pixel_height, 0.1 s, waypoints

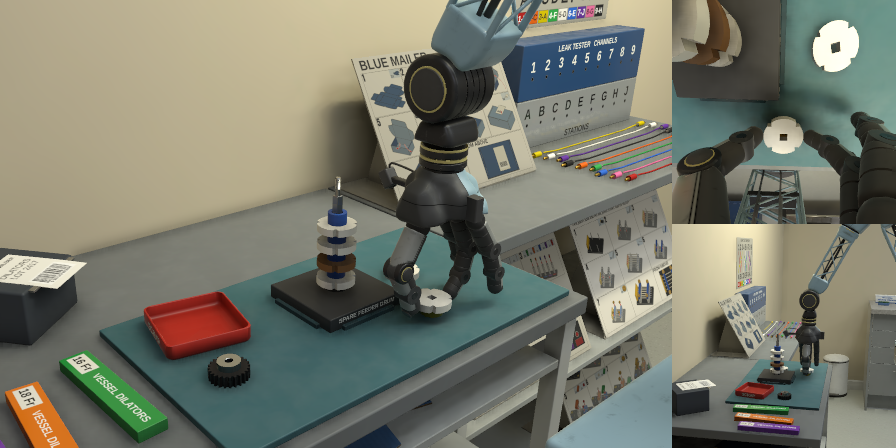R 138 458 883, 0 100 0, 77 0 64, 53, tips 0 -40 175, 30 96 176, 0 36 178, -30 94 177. Camera 505, 1 38 92, 100 -2 0

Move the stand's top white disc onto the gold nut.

R429259091500499500506t500496500i500512494m500503500r500512494
